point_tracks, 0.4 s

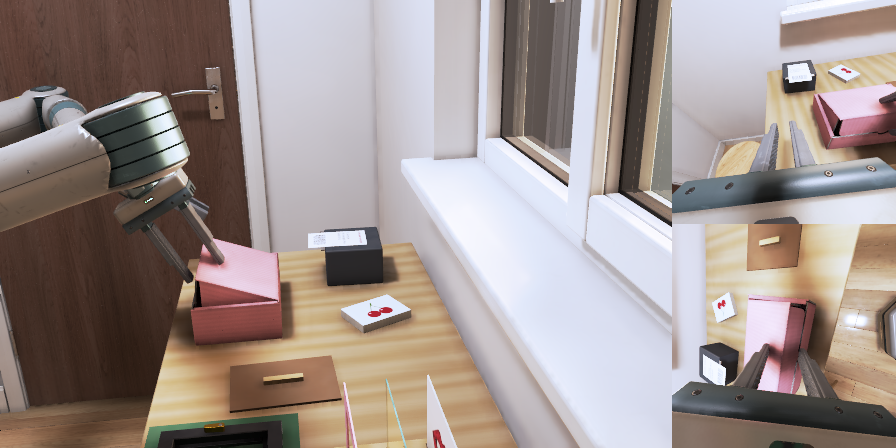R -233 73 1239, 51 79 33, -86 50 11, 54. L -273 -24 1430, 83 49 27, 10 35 -93, 21. Base. Camera 1352, -5 -94 -35
0: (161.3, 209.8, 1.199)
1: (219.4, 254.3, 1.235)
2: (184.1, 275.2, 1.243)
10: (146.2, 181.2, 1.398)
11: (199.1, 214.5, 1.411)
12: (200.6, 207.7, 1.449)
base: (0.000, 0.000, 0.000)

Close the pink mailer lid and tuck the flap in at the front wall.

0: (160.7, 220.3, 1.205)
1: (215.6, 267.3, 1.244)
2: (177.3, 286.3, 1.250)
10: (183.9, 182.0, 1.418)
11: (233.1, 219.0, 1.433)
12: (239.2, 203.8, 1.466)
